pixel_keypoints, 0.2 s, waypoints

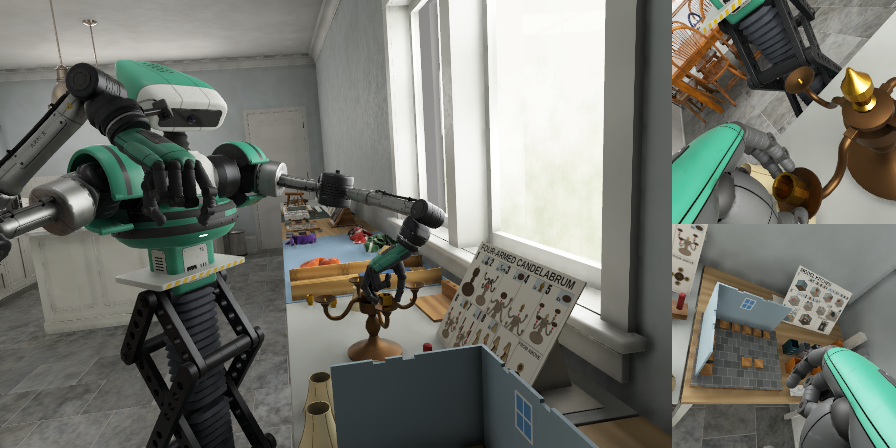R -221 -4 618, 8 98 16, 92 -1 -39, 40, tips 15 9 117, 15 85 118, 6 43 74, -10 40 66, -22 39 59. L 120 173 1025, 8 98 16, 99 -6 -14, 36, tips 17 -22 125, 24 -72 125, 6 -73 125, -10 -40 62, -21 -39 56. Base. Camera 538, -8 -98 -16

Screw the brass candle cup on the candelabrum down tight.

R334366500329493501365492499t500500500i500499500m500501500r500500500l500500500 L546534500558604508538609493t499500500i500500500m500499500r500500501l500500501 B500500500
